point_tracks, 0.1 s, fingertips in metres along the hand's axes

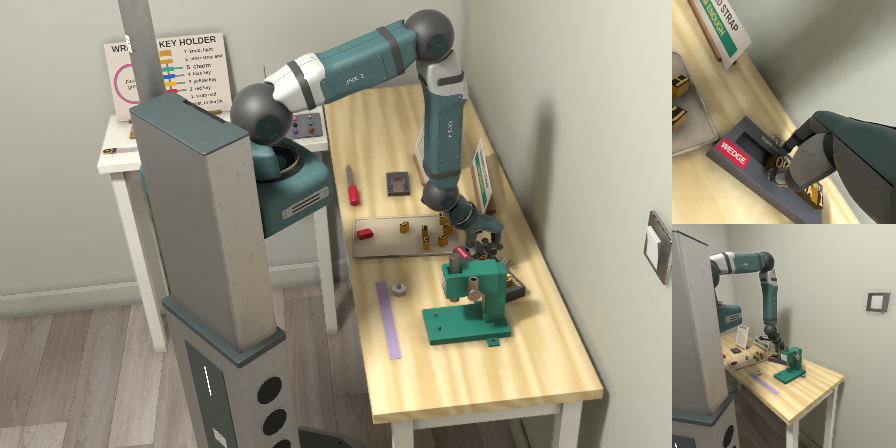R 337 74 2001, 9 85 53, 93 -26 27, 9, tips 15 29 125, 16 61 126, 6 43 69. Base. Camera 1275, -7 -82 -57
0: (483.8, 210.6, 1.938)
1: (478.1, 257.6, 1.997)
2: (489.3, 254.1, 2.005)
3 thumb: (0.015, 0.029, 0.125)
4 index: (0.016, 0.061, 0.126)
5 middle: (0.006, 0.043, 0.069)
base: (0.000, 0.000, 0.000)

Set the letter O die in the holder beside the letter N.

0: (483.9, 210.6, 1.938)
1: (478.6, 257.5, 1.997)
2: (489.1, 254.2, 2.004)
3 thumb: (0.014, 0.029, 0.125)
4 index: (0.015, 0.061, 0.126)
